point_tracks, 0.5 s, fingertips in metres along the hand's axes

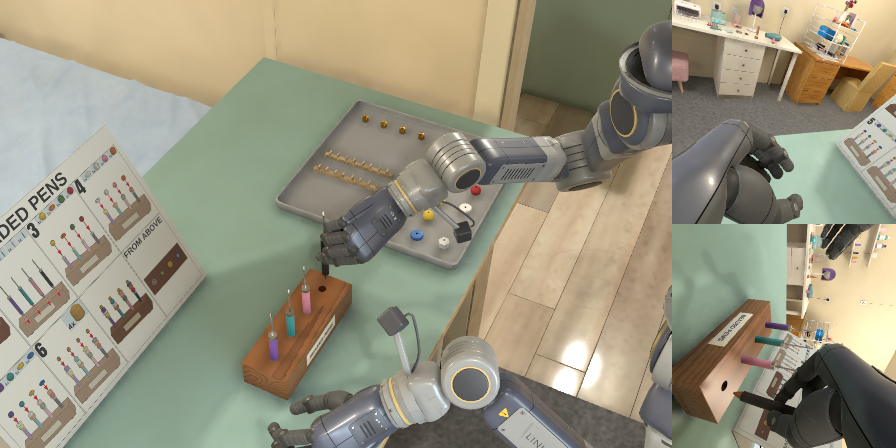R -15 41 1367, -74 23 63, -38 62 -69, 1, tips 17 35 124, 16 56 126, 7 45 63, -10 43 56, -22 41 51. L -58 242 1114, -68 9 73, 56 -58 59, 25, tips 15 -27 124, 21 -66 125, 4 -67 125, -12 -67 122, -27 -69 109. Base. Camera 1111, 0 -72 -70
0: (387.0, 232.2, 1.292)
1: (327.7, 245.9, 1.374)
2: (322.3, 254.7, 1.360)
3 thumb: (0.017, 0.035, 0.124)
4 index: (0.016, 0.056, 0.126)
5 middle: (0.007, 0.045, 0.063)
6 ring: (-0.010, 0.043, 0.056)
7 little: (-0.022, 0.041, 0.051)
10: (356.2, 426.7, 1.027)
11: (298.7, 406.8, 1.128)
12: (277.5, 432.6, 1.101)
13 thumb: (0.015, -0.027, 0.124)
14 index: (0.021, -0.066, 0.125)
15 middle: (0.004, -0.067, 0.125)
16 ring: (-0.012, -0.067, 0.122)
17 little: (-0.027, -0.069, 0.109)
base: (0.000, 0.000, 0.000)

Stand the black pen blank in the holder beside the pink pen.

0: (387.9, 239.0, 1.287)
1: (326.0, 250.7, 1.366)
2: (321.3, 259.8, 1.353)
3 thumb: (0.019, 0.050, 0.119)
4 index: (0.019, 0.040, 0.120)
7 little: (-0.021, 0.041, 0.052)
10: (356.2, 426.6, 1.027)
11: (298.8, 406.7, 1.128)
12: (277.4, 432.6, 1.101)
14 index: (0.021, -0.067, 0.125)
